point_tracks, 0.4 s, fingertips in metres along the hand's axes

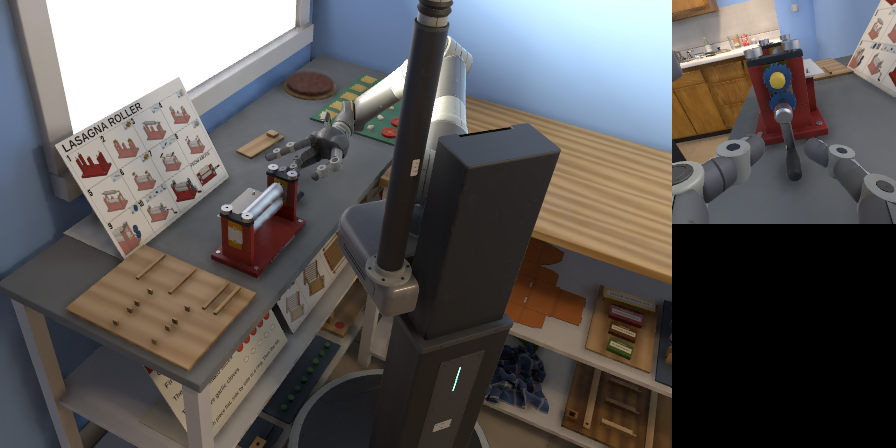R -76 -138 1682, -45 65 -61, -86 -15 48, 36, tips 0 -30 175, 30 120 161, 0 29 178, -30 120 161. Base. Camera 1870, 8 -78 -62
0: (327.3, 145.9, 1.755)
1: (315.6, 172.8, 1.669)
2: (297.9, 170.4, 1.696)
3 thumb: (0.000, -0.030, 0.175)
4 index: (0.030, 0.120, 0.161)
5 middle: (0.000, 0.029, 0.178)
6 ring: (-0.030, 0.120, 0.161)
base: (0.000, 0.000, 0.000)

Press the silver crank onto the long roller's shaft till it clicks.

0: (329.6, 143.6, 1.767)
1: (318.3, 170.2, 1.680)
2: (300.5, 167.9, 1.707)
4 index: (0.030, 0.125, 0.157)
5 middle: (0.000, 0.030, 0.178)
6 ring: (-0.030, 0.124, 0.157)
